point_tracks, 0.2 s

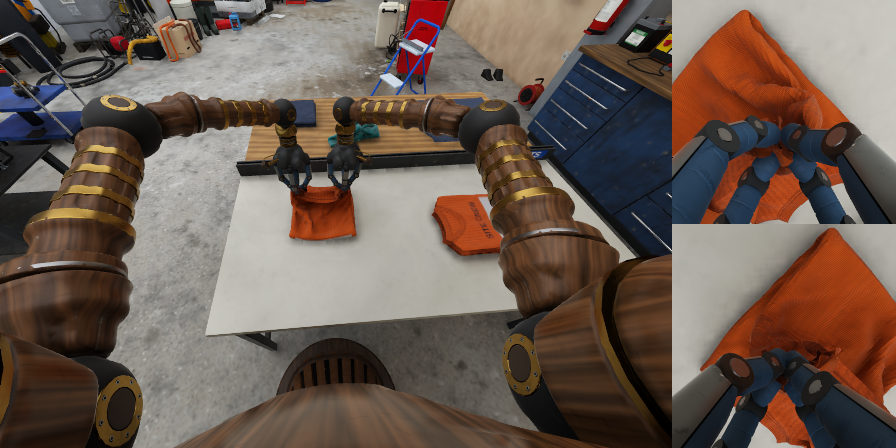R 37 -157 913, 2 74 68, -100 5 -2, 5, tips 0 -7 180, 6 4 182, -6 18 179, -17 0 175. L -161 -146 906, 2 74 68, -100 4 -2, 5, tips 0 9 179, 14 -3 179, -1 -16 176, -16 -1 175. Base. Head -5 55. Camera 815, 0 -57 -82
0: (344.1, 156.9, 0.832)
1: (347.0, 184.3, 0.914)
2: (341.0, 184.6, 0.913)
3: (0.000, -0.007, 0.180)
4: (0.006, 0.004, 0.182)
5: (-0.006, 0.018, 0.179)
6: (-0.017, 0.000, 0.175)
10: (290.5, 159.3, 0.825)
11: (292.0, 186.9, 0.906)
12: (298.2, 186.7, 0.906)
13: (0.000, 0.009, 0.179)
14: (0.014, -0.003, 0.179)
15: (-0.001, -0.016, 0.176)
16: (-0.016, -0.001, 0.175)
base: (0.000, 0.000, 0.000)
head: (-0.087, 0.958)

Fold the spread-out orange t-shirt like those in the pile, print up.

0: (344.6, 157.3, 0.799)
1: (347.3, 186.3, 0.877)
2: (342.2, 186.5, 0.877)
3: (0.000, 0.026, 0.155)
4: (-0.045, 0.000, 0.141)
5: (0.000, -0.026, 0.145)
6: (0.018, 0.000, 0.149)
10: (289.0, 160.3, 0.790)
11: (291.4, 189.6, 0.868)
12: (296.6, 189.4, 0.868)
13: (0.000, -0.022, 0.156)
14: (-0.030, 0.000, 0.143)
15: (0.000, 0.020, 0.148)
16: (0.017, 0.000, 0.150)
head: (-0.089, 0.959)
